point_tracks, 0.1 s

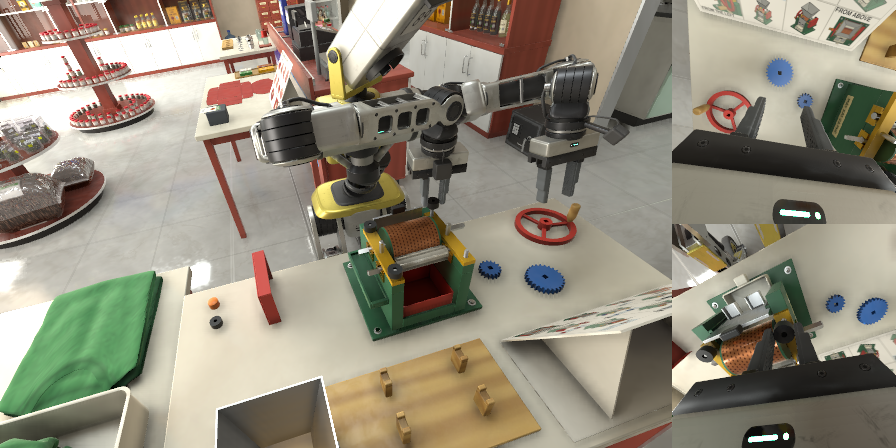R 218 -56 734, 11 77 63, 99 -14 -1, 28. L 453 -64 678, 16 87 46, -96 24 -13, 50. Base. Camera 661, -11 -77 -63
0: (437.0, 149.3, 0.658)
1: (421.7, 199.5, 0.734)
2: (443.0, 196.5, 0.734)
10: (563.9, 134.1, 0.623)
11: (539.4, 196.0, 0.674)
12: (569.2, 188.2, 0.683)
base: (0.000, 0.000, 0.000)

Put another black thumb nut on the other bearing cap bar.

0: (436.8, 150.2, 0.659)
1: (427.8, 199.4, 0.735)
2: (436.7, 198.1, 0.735)
10: (563.9, 134.1, 0.623)
11: (539.4, 195.9, 0.674)
12: (569.1, 188.2, 0.683)
